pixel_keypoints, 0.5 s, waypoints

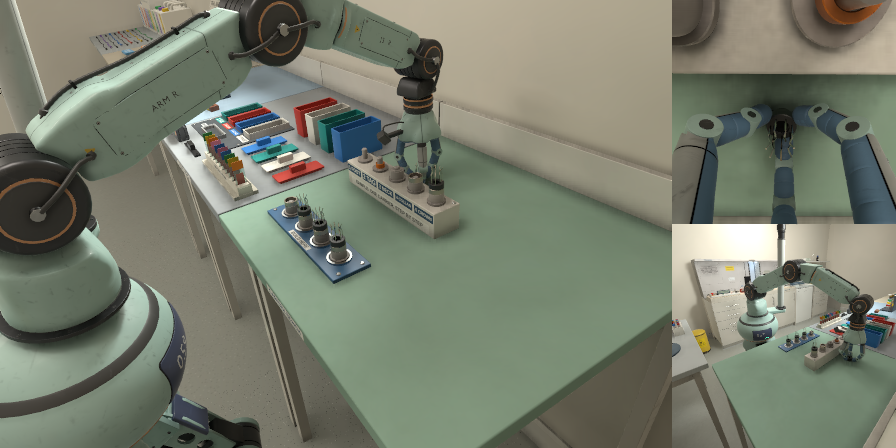R 185 -110 1013, 11 83 54, 0 -55 84, 23, tips 0 -21 147, 15 9 147, -17 10 146. Base. Camera 497, -11 -83 -54

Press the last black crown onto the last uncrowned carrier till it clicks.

R579330484581412491579404479t500508496i490495494m511494495
